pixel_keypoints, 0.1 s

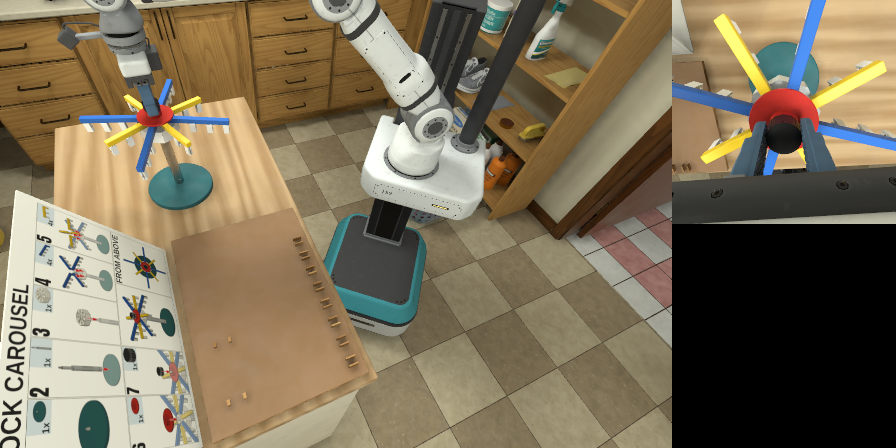R -388 -250 740, -9 60 80, -43 -74 51, 31. Base. Camera 1605, 9 -60 -80

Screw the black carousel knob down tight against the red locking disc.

R293235500316325511314316489 B500500500
